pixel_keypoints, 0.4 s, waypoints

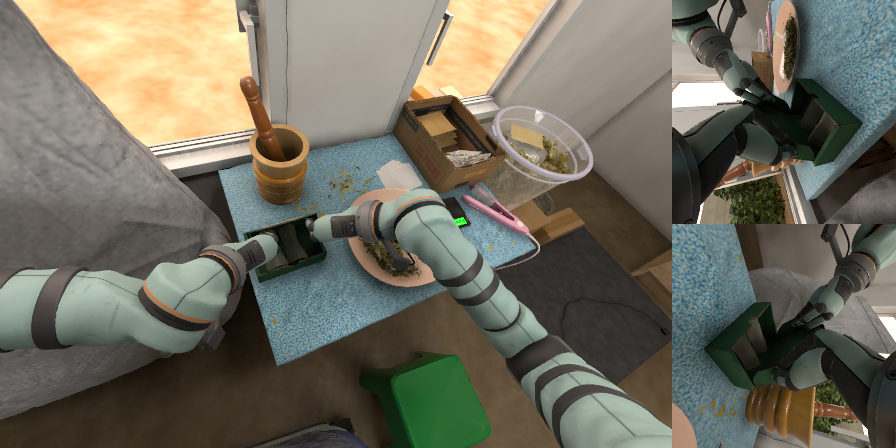R -35 0 513, -37 -14 92, -93 16 -34, 0, tips 14 33 104, 15 43 105, 6 38 53. L -142 34 475, -39 -13 91, -86 40 -31, 0, tips 13 -34 104, 14 -44 105, 6 -38 53. Base. Head -17 30. Camera 535, 15 -50 -85

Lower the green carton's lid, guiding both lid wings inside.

R509557549486512522477515521t502511496i502492497m500500500 L436598552415546524426539522t501489496i502509496m500500500 B500500500
